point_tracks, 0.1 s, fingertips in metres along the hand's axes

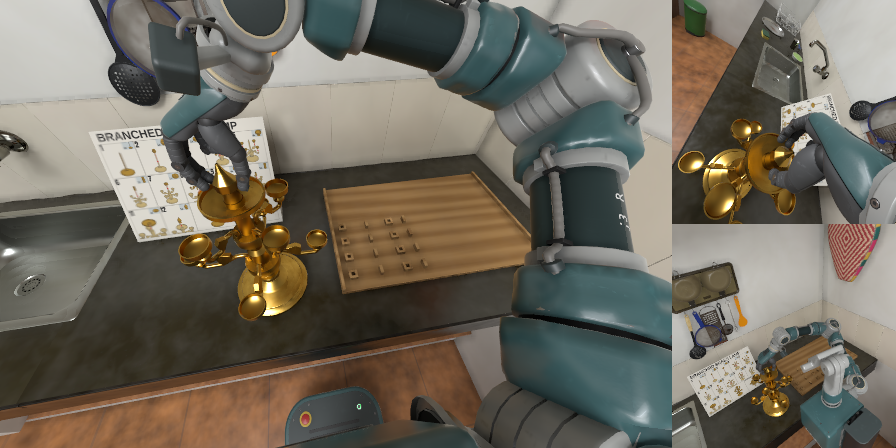R -163 -63 323, 1 64 77, -99 -12 11, 42, tips 15 18 125, 24 75 125, 7 75 125, -10 40 66, -21 40 59. Base. Head -10 50. Camera 543, 0 -64 -77
0: (176.1, 88.0, 0.231)
1: (242.3, 181.7, 0.320)
2: (202.5, 177.4, 0.326)
3 thumb: (0.015, 0.018, 0.125)
4 index: (0.024, 0.075, 0.125)
5 middle: (0.007, 0.075, 0.125)
6 ring: (-0.010, 0.040, 0.066)
7 little: (-0.021, 0.040, 0.059)
base: (0.000, 0.000, 0.000)
head: (-0.176, 0.873)

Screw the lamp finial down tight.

0: (176.8, 88.1, 0.231)
1: (244.0, 175.2, 0.330)
2: (199.4, 184.5, 0.317)
6 ring: (-0.010, 0.040, 0.065)
7 little: (-0.021, 0.039, 0.059)
